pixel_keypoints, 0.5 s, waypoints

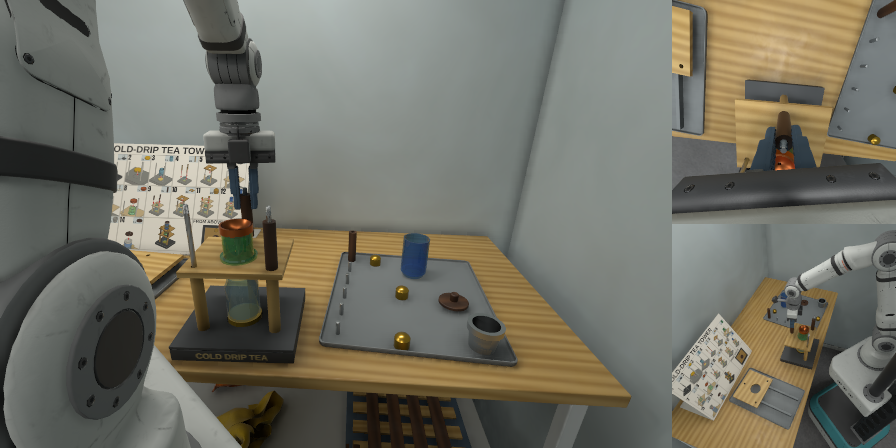R -161 -40 607, -2 93 37, 99 -4 16, 18. Base. Camera 414, 2 -93 -37

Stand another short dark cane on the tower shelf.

R405375509405477511415476506 B500500500
